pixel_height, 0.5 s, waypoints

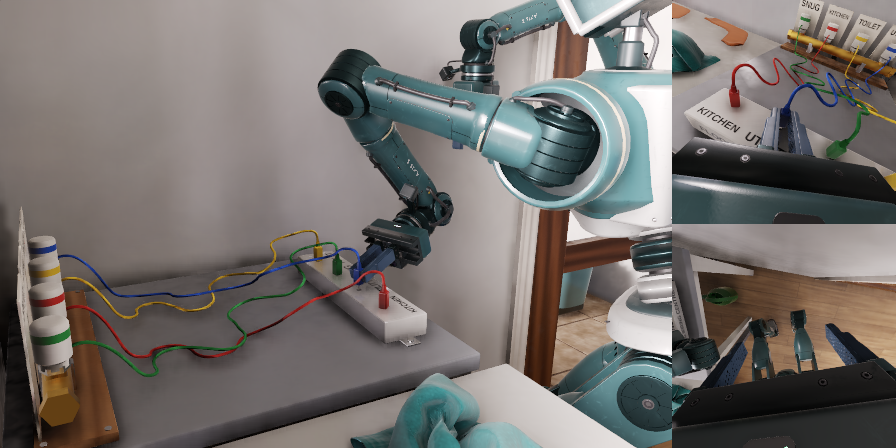R 286 182 1260, 0 100 0, 66 0 75, 110. L 43 352 934, -65 34 -68, -73 0 69, 13. Base. Camera 418, 0 28 96, 100 0 0

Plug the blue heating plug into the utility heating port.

R472139236 L360282046503500497487 B500500500
